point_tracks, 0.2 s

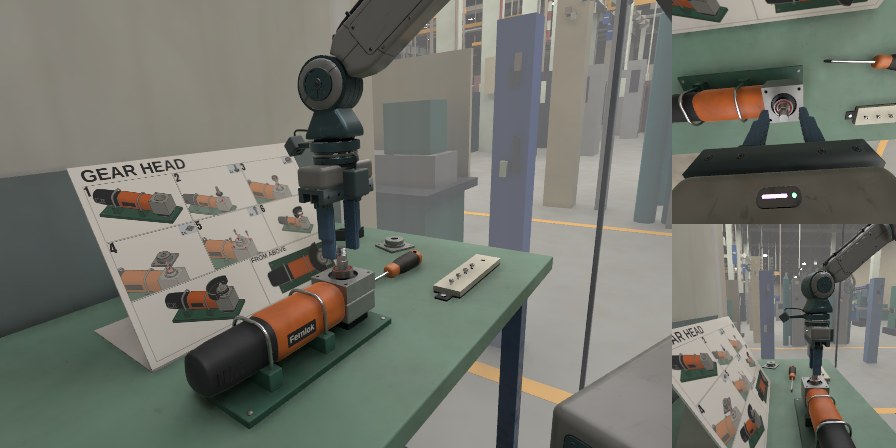R 8 32 598, 6 96 25, 64 -23 73, 42. Base. Camera 313, -6 -97 -25
0: (335.0, 162.4, 0.567)
1: (326.1, 250.5, 0.575)
2: (353.2, 238.9, 0.621)
base: (0.000, 0.000, 0.000)

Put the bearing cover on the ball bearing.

0: (337.9, 139.1, 0.575)
1: (328.7, 226.3, 0.584)
2: (356.2, 216.7, 0.628)
